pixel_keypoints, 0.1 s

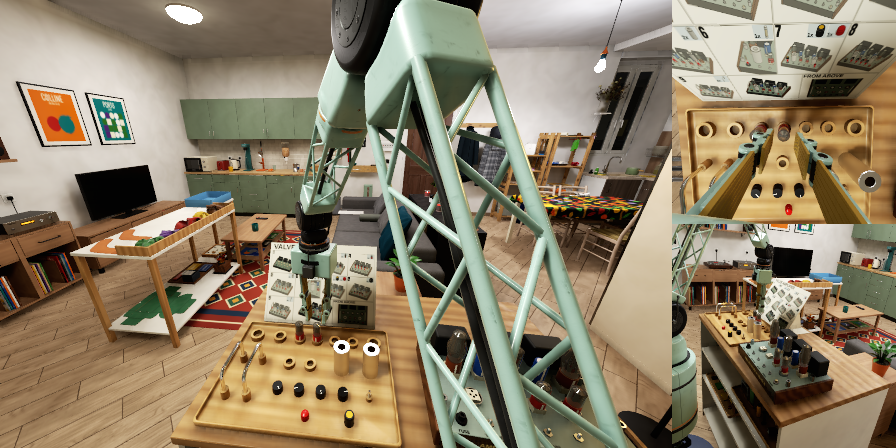R -63 291 777, 0 94 34, 97 9 -24, 41. Base. Head -17 20. Camera 1545, 0 -94 -34

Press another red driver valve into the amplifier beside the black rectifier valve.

R479586501 B500500500
